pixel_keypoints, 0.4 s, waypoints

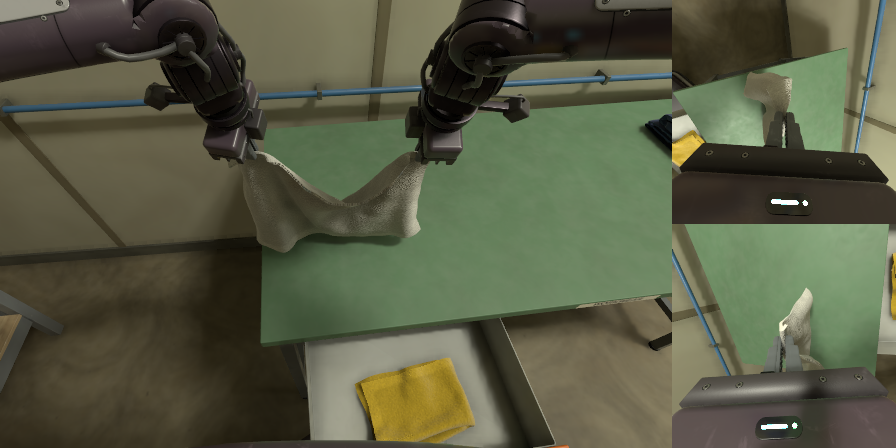R 148 -123 564, 1 23 97, -2 97 -23, 5. L -149 -128 568, 0 23 97, 16 -96 22, 4. Base. Head 0 52. Camera 1499, 0 -61 -79

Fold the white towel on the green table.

R609329501586379500587395503 L391330494414380494412395496 B500500500
